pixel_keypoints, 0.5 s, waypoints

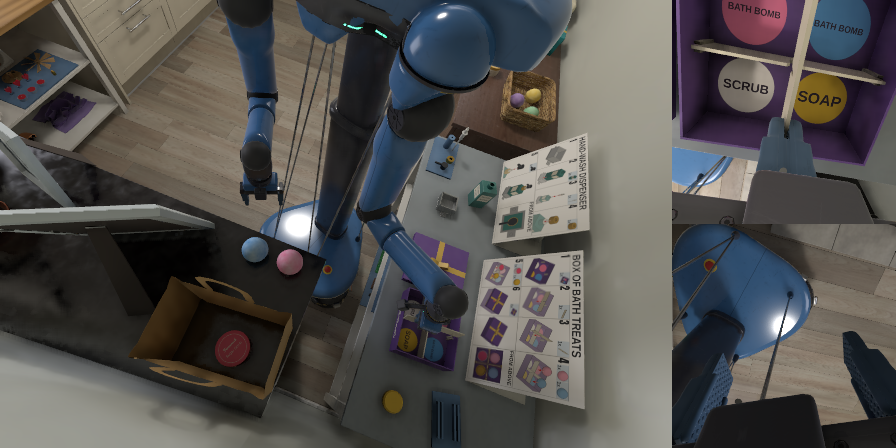R -229 -76 975, -12 43 89, -99 1 -14, 94. L 248 279 895, -6 46 89, -32 83 -45, 2. Base. Camera 1003, 12 -43 -90

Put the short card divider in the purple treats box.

R424431500 L599630504581648502584633506 B500500500
